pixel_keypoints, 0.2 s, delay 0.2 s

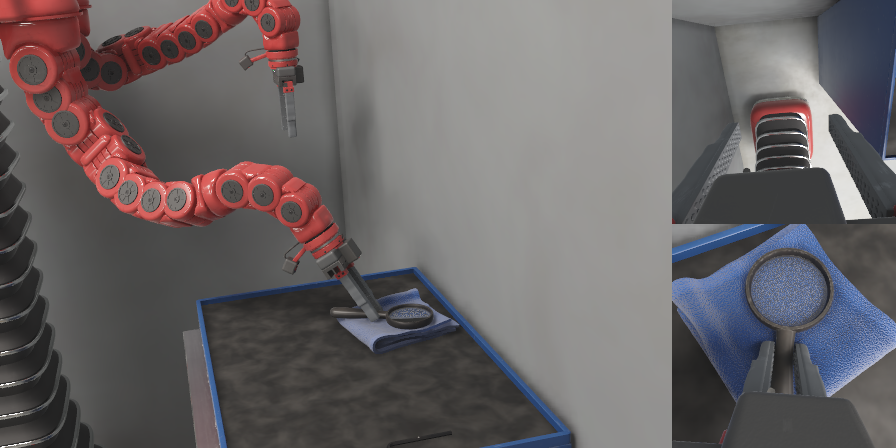R 68 156 1503, 57 81 10, -27 31 -91, 17. L -105 -214 1866, 7 95 30, 22 28 -93, 80. Camera 638, -7 -95 -30

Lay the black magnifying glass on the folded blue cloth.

R500549500540622503534637497 L447275500456362500449350500
